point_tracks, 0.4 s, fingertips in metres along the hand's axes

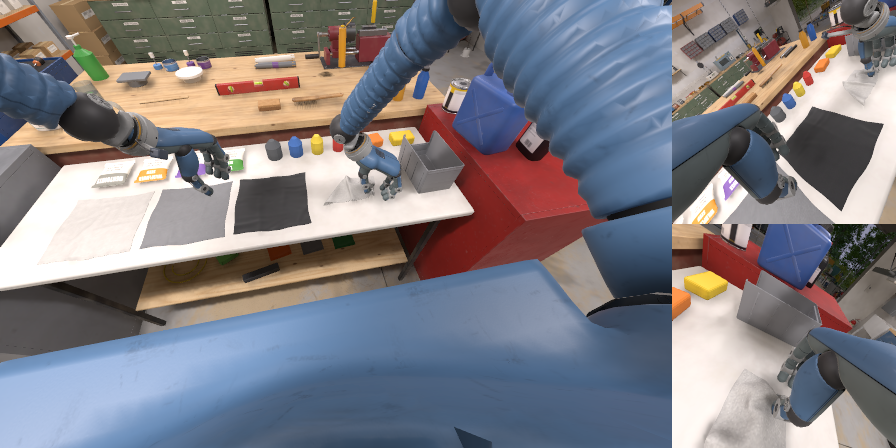R 162 -144 898, 0 58 82, 100 -4 3, 39, tips 26 39 198, 37 104 200, 7 104 200, -22 104 194. L -385 -137 709, 0 58 81, -29 78 -56, 49, tips 27 -37 198, 37 -111 199, 7 -112 199, -22 -113 194. Camera 1474, 0 -58 -81
0: (380.6, 163.2, 0.800)
1: (368.2, 187.3, 0.897)
2: (382.8, 186.7, 0.899)
3 thumb: (0.026, 0.039, 0.198)
4 index: (0.037, 0.104, 0.200)
5 middle: (0.007, 0.104, 0.200)
6 ring: (-0.022, 0.104, 0.194)
10: (194.1, 147.2, 0.612)
11: (206.9, 187.2, 0.690)
12: (219.8, 172.6, 0.728)
13 thumb: (0.027, -0.037, 0.198)
14 index: (0.037, -0.111, 0.199)
15 middle: (0.007, -0.112, 0.199)
16 ring: (-0.022, -0.113, 0.194)

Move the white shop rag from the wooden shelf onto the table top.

0: (383.9, 163.6, 0.800)
1: (369.6, 187.7, 0.897)
2: (387.5, 187.0, 0.899)
3 thumb: (0.027, 0.031, 0.198)
4 index: (0.037, 0.111, 0.200)
5 middle: (0.007, 0.112, 0.199)
6 ring: (-0.022, 0.112, 0.194)
10: (194.1, 147.2, 0.612)
11: (206.8, 187.2, 0.690)
12: (219.7, 172.6, 0.728)
14 index: (0.037, -0.112, 0.199)
15 middle: (0.007, -0.112, 0.200)
